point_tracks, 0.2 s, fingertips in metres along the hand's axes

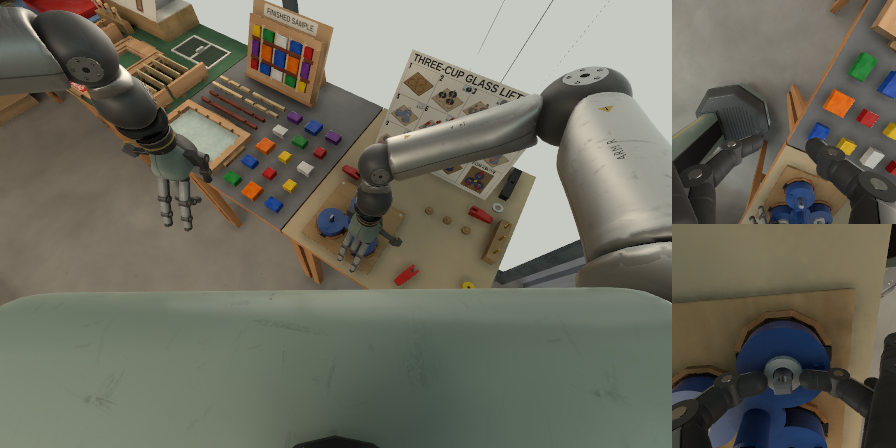R 78 43 730, 0 42 91, -56 75 -34, 25, tips 0 -23 129, 23 92 138, 0 20 129, -23 83 143. L -314 -85 591, 0 42 91, 21 -89 41, 39, tips 0 29 145, 23 -102 129, 0 -27 146, -23 -102 129. Base. Camera 722, 0 -42 -91
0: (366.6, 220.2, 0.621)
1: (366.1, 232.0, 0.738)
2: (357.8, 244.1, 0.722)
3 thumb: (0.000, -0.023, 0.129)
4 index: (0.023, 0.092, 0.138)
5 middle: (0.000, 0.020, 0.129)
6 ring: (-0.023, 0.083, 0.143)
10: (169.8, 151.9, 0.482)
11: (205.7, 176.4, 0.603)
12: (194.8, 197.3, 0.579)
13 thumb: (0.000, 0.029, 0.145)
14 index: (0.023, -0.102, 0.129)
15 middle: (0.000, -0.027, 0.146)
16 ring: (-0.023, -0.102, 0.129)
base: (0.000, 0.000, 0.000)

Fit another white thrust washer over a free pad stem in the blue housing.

0: (366.6, 219.8, 0.621)
1: (364.8, 233.5, 0.735)
2: (359.2, 241.7, 0.725)
3 thumb: (0.000, -0.019, 0.127)
5 middle: (0.000, 0.016, 0.128)
10: (170.0, 151.6, 0.482)
11: (205.9, 176.2, 0.603)
12: (194.9, 197.2, 0.579)
13 thumb: (0.000, 0.030, 0.145)
14 index: (0.023, -0.102, 0.130)
15 middle: (0.000, -0.028, 0.146)
